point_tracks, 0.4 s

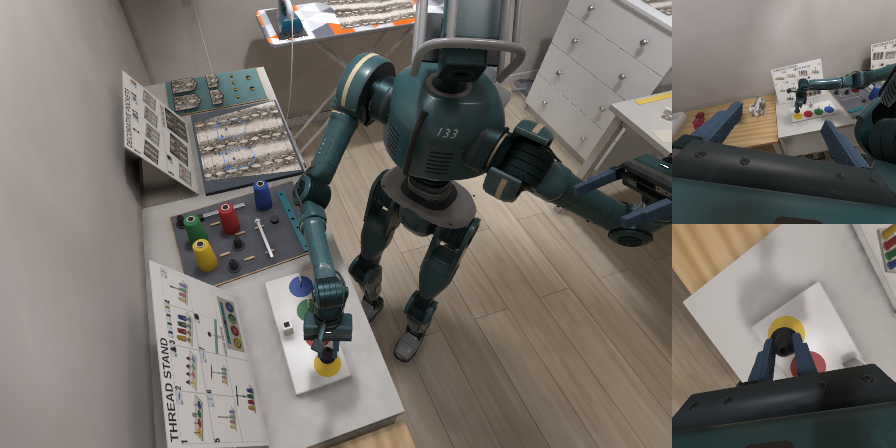R -21 316 1009, -2 80 60, -100 -3 0, 25. L 464 -36 709, -91 40 9, -13 -49 86, 110. Base. Camera 1080, 1 -62 -79
0: (327.1, 319.0, 0.937)
1: (335.7, 351.5, 1.009)
2: (317.5, 351.0, 1.008)
10: (671.2, 173.9, 0.698)
11: (578.8, 187.0, 0.765)
12: (631.5, 220.6, 0.653)
base: (0.000, 0.000, 0.000)

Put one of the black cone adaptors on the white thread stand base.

0: (328.1, 326.4, 0.966)
1: (332.1, 357.2, 1.038)
2: (324.2, 357.1, 1.038)
10: (671.4, 174.1, 0.698)
11: (578.9, 187.1, 0.765)
12: (631.7, 220.7, 0.653)
